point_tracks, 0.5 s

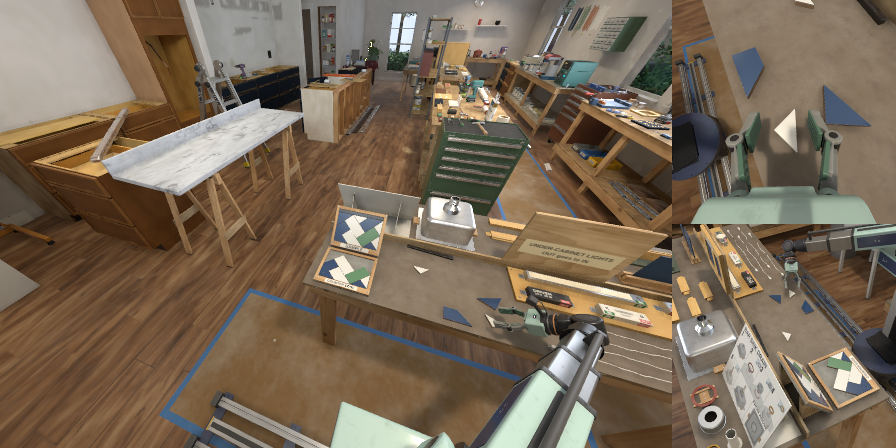R 621 353 847, -56 18 81, 65 -50 57, 60. Base. Camera 1685, 0 -75 -66
0: (540.6, 322.0, 0.751)
1: (496.6, 324.3, 0.824)
2: (501.6, 308.6, 0.870)
base: (0.000, 0.000, 0.000)

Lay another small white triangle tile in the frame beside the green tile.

0: (535.7, 325.9, 0.770)
1: (493.5, 326.6, 0.847)
2: (498.0, 313.3, 0.886)
